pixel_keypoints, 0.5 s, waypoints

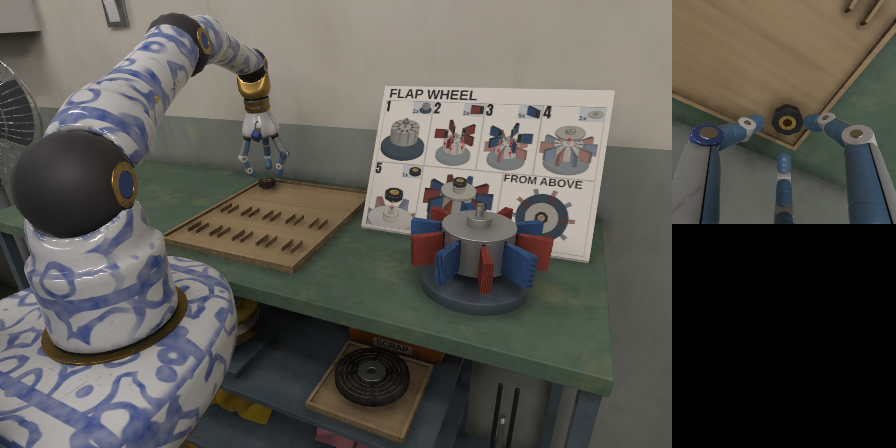R -174 -140 1138, 7 87 49, -89 -17 42, 52, tips 0 -34 147, 29 17 147, -29 17 146. Base. Camera 411, -5 -90 -43

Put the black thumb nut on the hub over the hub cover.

R425366511441436513421431508t500506500i496497500m504498500 B500500500
